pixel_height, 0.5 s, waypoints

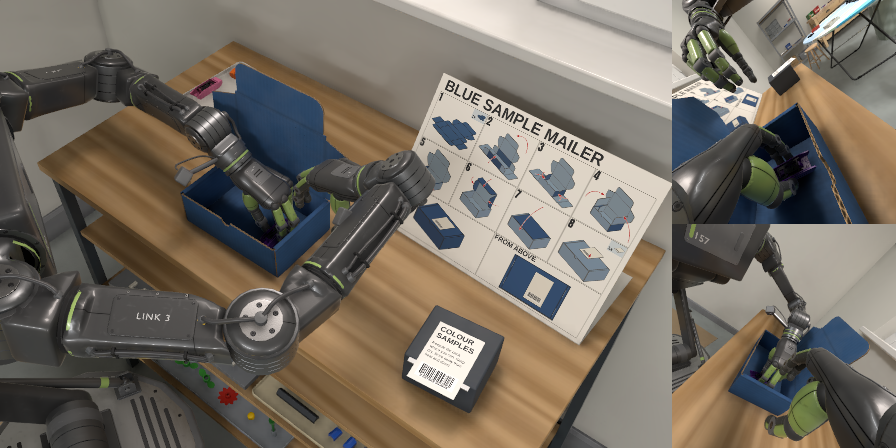R -29 845 807, -20 97 16, -71 -26 65, 60, tips 15 9 124, 24 84 125, 6 84 125, -10 40 66, -22 39 60. L -114 974 887, 19 97 -12, -83 22 52, 22, tips 16 -26 124, 25 -62 126, 7 -64 125, -10 -43 56, -22 -42 51. Base. Camera 999, 0 73 68, 100 0 0

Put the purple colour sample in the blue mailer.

R319213154500500500501t500500500i500500500m500500500r500500499l500501500 L267208074500499500528t500512500i500484500m500486500r500503505l500503504 B500500500
